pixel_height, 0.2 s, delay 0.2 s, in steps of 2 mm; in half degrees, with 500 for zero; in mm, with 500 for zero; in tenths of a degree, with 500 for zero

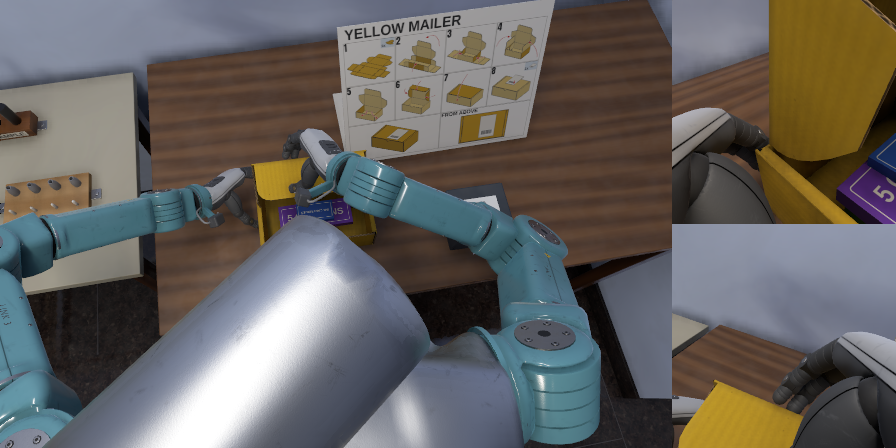R -68 740 364, -50 86 0, -14 -8 99, 46, tips 15 16 125, 21 77 125, 4 78 125. L -150 915 375, 56 82 -12, -20 0 -98, 76, tips 15 -1 125, 21 -93 126, 4 -92 125. Base. Camera 1736, 1 94 34, 100 -1 0

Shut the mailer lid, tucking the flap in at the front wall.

R295190475512500502499t500500499i500500500m500499500 L259202411500500500499t500500500i500501499m500500500 B500500500
